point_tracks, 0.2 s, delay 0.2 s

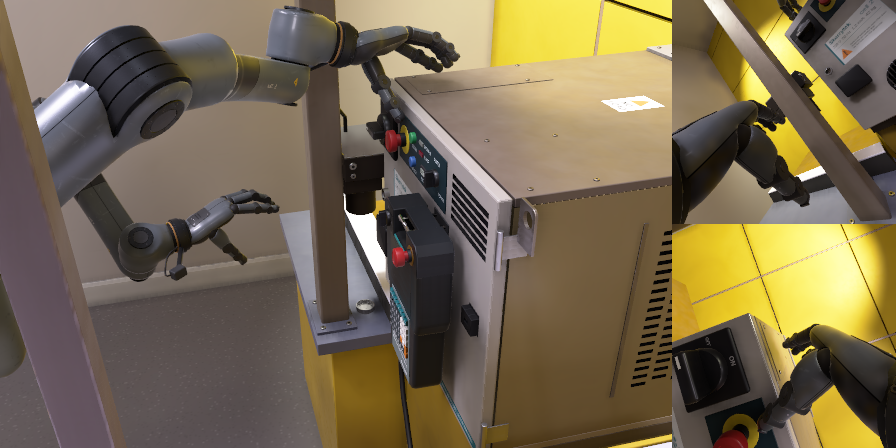R 131 -213 1051, 70 67 24, 58 -74 35, 96, tips 17 -16 121, 29 106 123, 6 107 125, -18 107 121. L -155 16 1305, 70 31 64, -48 87 11, 96, tips 17 13 122, 29 -106 123, 6 -107 125, -18 -107 121. Camera 1456, -5 -87 -48
0: (366.0, 29.6, 1.022)
1: (398.9, 111.7, 1.031)
2: (438.8, 62.2, 1.071)
3: (0.017, -0.016, 0.121)
4: (0.029, 0.106, 0.123)
5: (0.006, 0.107, 0.125)
6: (-0.018, 0.107, 0.121)
10: (203.6, 211.7, 1.227)
11: (240.9, 257.2, 1.311)
12: (268.9, 205.1, 1.298)
13: (0.017, 0.013, 0.122)
14: (0.029, -0.106, 0.123)
15: (0.006, -0.107, 0.125)
16: (-0.018, -0.107, 0.121)

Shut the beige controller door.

0: (368.7, 29.9, 1.023)
1: (402.5, 111.0, 1.032)
2: (440.9, 62.9, 1.071)
3: (0.017, -0.011, 0.122)
4: (0.029, 0.106, 0.124)
10: (203.8, 211.7, 1.228)
11: (241.1, 257.2, 1.311)
12: (269.1, 205.2, 1.299)
13: (0.016, 0.013, 0.122)
